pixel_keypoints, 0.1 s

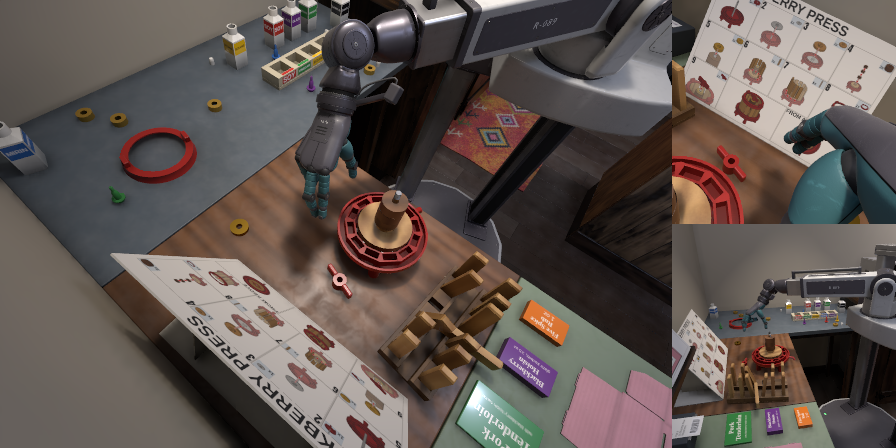R 0 -58 587, 16 65 75, -54 69 -48, 93, tips 15 -10 122, 23 104 119, 6 103 123, -9 31 78, -19 32 70. Base. Camera 641, 10 -52 -85

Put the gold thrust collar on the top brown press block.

R485365500513422500478481501t500502500i500499500m500499500r500500499l501500500
